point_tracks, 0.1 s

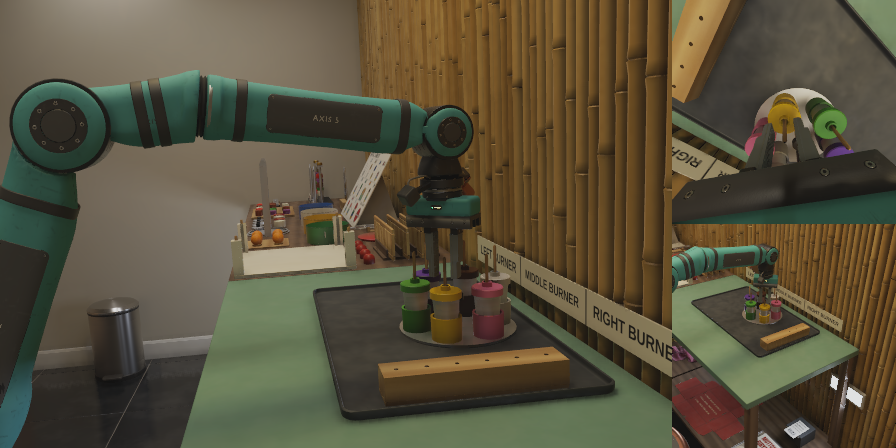R 179 75 996, 6 99 15, -83 -3 56, 27. Base. Camera 1168, -6 -99 -15
0: (441.3, 196.3, 0.978)
1: (457.4, 269.9, 0.982)
2: (430.6, 267.7, 1.009)
base: (0.000, 0.000, 0.000)

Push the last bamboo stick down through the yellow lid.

0: (441.0, 182.6, 0.974)
1: (469.0, 257.3, 0.968)
2: (419.4, 253.9, 1.017)
